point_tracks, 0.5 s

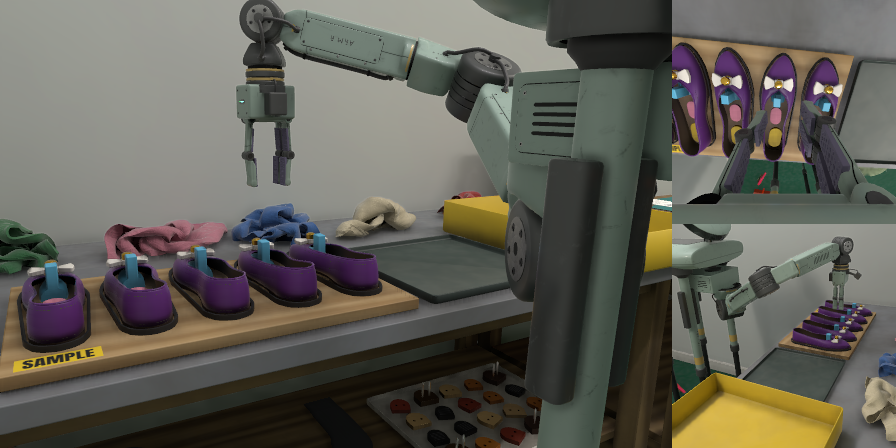R -117 -84 916, -1 98 20, 83 -11 54, 42. Base. Camera 1131, 1 -98 -21
0: (264.7, 101.5, 0.891)
1: (249.1, 174.9, 0.899)
2: (282.3, 172.8, 0.933)
base: (0.000, 0.000, 0.000)

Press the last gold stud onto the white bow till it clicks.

0: (245.2, 89.1, 0.864)
1: (209.9, 165.7, 0.859)
2: (282.2, 162.6, 0.917)
